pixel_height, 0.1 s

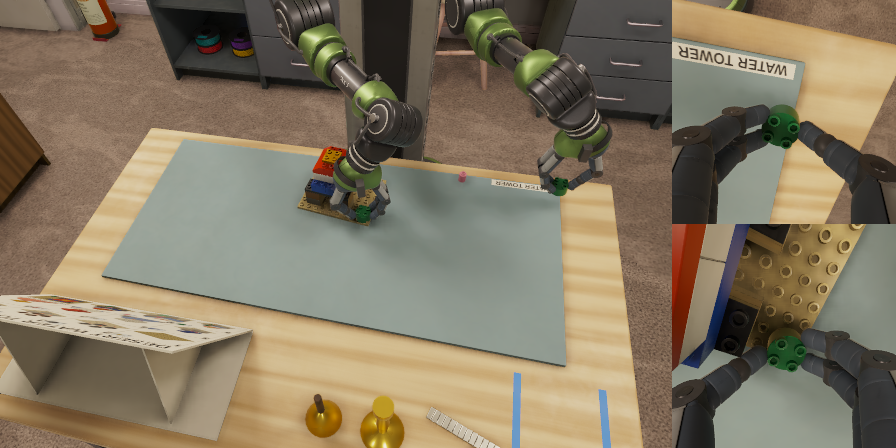R 3 780 618, 6 100 2, 99 -6 14, 26, tips 0 -22 144, 12 22 146, -12 21 146. L 398 743 640, 0 100 0, 99 0 -15, 21, tips 0 19 144, 12 -20 146, -12 -19 146. Base. Camera 816, -5 80 60, 100 6 0

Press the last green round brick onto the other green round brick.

R361208043500500500506t500495500i500504500m500505500 L534183079500525501485t500469483i500527488m500526489 B500500500
